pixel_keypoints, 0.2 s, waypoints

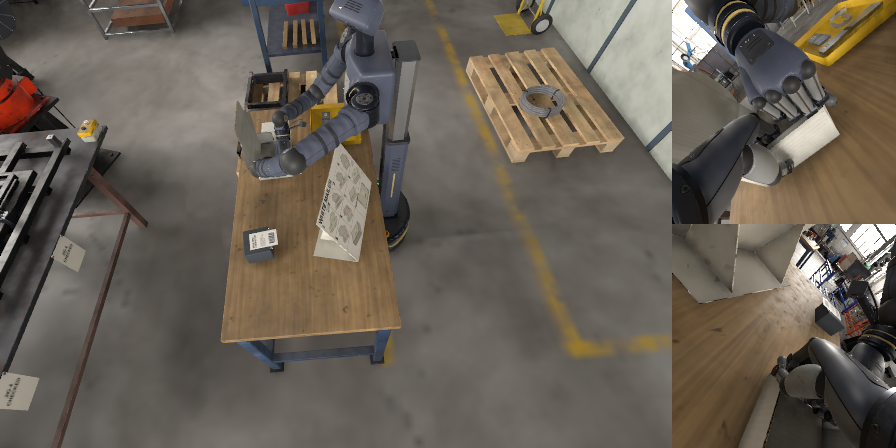R -221 -282 1628, 3 57 82, 11 82 -57, 0, tips 35 65 101, 21 42 63, 6 40 64, -10 38 59, -22 38 55. L -302 -246 1629, 5 40 91, 3 91 -40, 12, tips 14 -35 124, 21 -62 125, 4 -62 123, -12 -61 121, -28 -61 110. Base. Camera 1280, -6 -52 -85

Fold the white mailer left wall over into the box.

R450389513453412514454417515t499500500i500500500m499501503r500500501l500499502 L430402501436429499436417502t501504500i500500500m500500501r500498500l500495500 B500500500
